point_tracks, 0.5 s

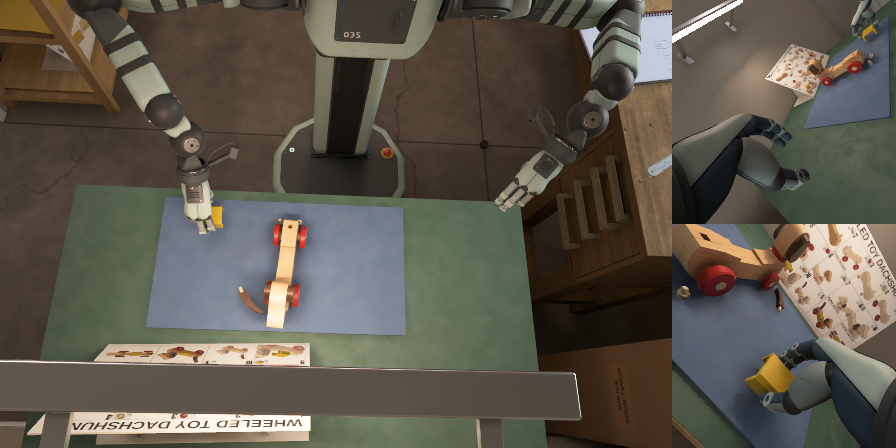R -282 -18 1069, -6 32 95, 5 95 -32, 39, tips 13 12 105, 20 64 105, 5 64 105, -8 34 51. L 347 -55 973, -29 52 80, 59 -56 58, 42, tips 13 -12 105, 20 -67 105, 6 -66 105, -8 -34 56. Base. Camera 1065, 6 -32 -95
0: (197.0, 194.9, 0.955)
1: (209.1, 202.7, 1.078)
2: (208.1, 227.6, 1.059)
3: (0.013, 0.012, 0.105)
4: (0.020, 0.064, 0.105)
5: (0.005, 0.064, 0.105)
6: (-0.008, 0.034, 0.051)
10: (543.8, 158.5, 0.877)
11: (511.7, 187.8, 0.991)
12: (500.0, 204.0, 0.955)
13: (0.013, -0.012, 0.105)
14: (0.020, -0.067, 0.105)
15: (0.006, -0.066, 0.105)
16: (-0.008, -0.034, 0.056)
base: (0.000, 0.000, 0.000)

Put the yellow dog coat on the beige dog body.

0: (223.9, 209.9, 0.915)
1: (229.8, 218.4, 1.035)
2: (239.4, 235.6, 1.025)
3: (0.014, 0.027, 0.103)
4: (0.020, 0.057, 0.104)
5: (0.005, 0.056, 0.103)
6: (-0.008, 0.034, 0.049)
10: (544.0, 158.9, 0.877)
11: (511.8, 188.1, 0.991)
12: (500.1, 204.2, 0.955)
14: (0.021, -0.067, 0.105)
16: (-0.008, -0.033, 0.055)
